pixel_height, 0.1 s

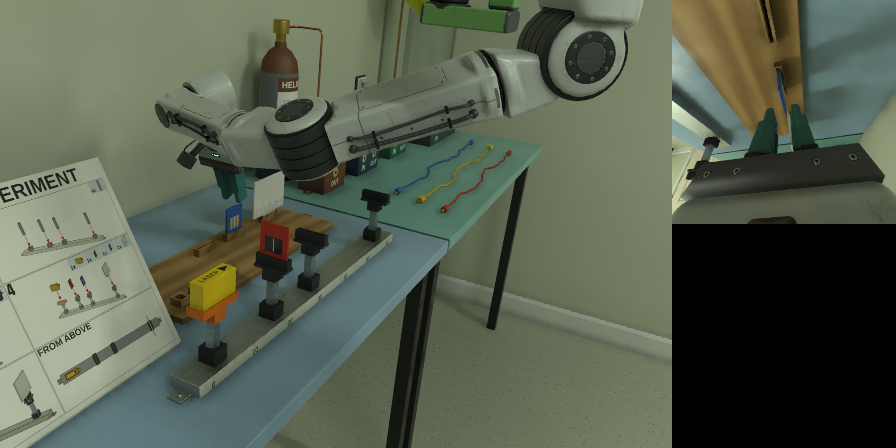R -174 429 1194, 16 94 31, -88 0 47, 22. Base. Camera 541, 3 37 93, 100 -8 0

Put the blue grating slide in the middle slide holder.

R233193109500500500500 B500500500
